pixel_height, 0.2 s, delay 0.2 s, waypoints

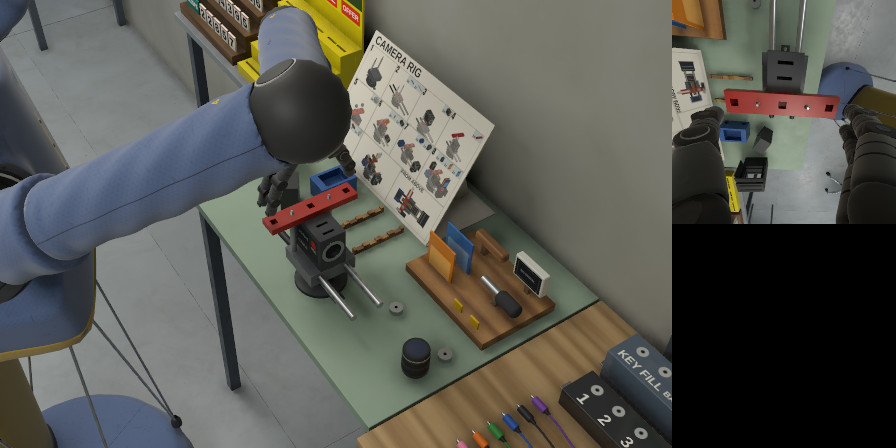R -62 1106 1235, -3 100 4, -84 -1 -54, 152, tips 0 -92 177, 15 90 178, -15 91 178. Base. Camera 1342, -1 70 71, 100 1 0

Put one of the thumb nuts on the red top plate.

R311182244500488499486t500512500i500487500m500488500 B500500500
